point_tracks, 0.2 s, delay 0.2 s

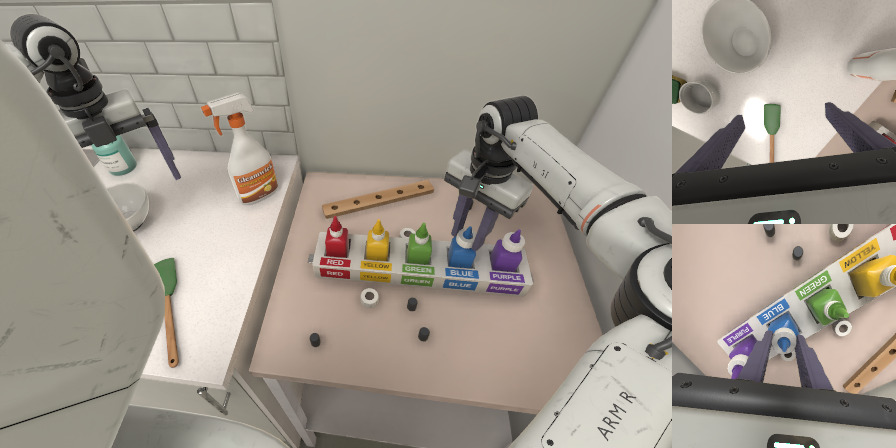R 259 23 700, 6 65 75, -65 -55 53, 37. L -371 -71 670, 5 65 76, 84 -44 32, 128. Base. Camera 1538, -6 -65 -76
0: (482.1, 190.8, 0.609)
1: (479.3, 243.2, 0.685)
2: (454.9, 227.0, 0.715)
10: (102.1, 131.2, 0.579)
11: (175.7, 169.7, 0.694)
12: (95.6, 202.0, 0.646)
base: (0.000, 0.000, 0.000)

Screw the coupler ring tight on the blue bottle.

0: (481.8, 190.6, 0.610)
1: (466.9, 243.2, 0.687)
2: (465.5, 226.5, 0.714)
10: (101.8, 131.2, 0.579)
11: (175.5, 169.7, 0.694)
12: (95.4, 202.0, 0.646)
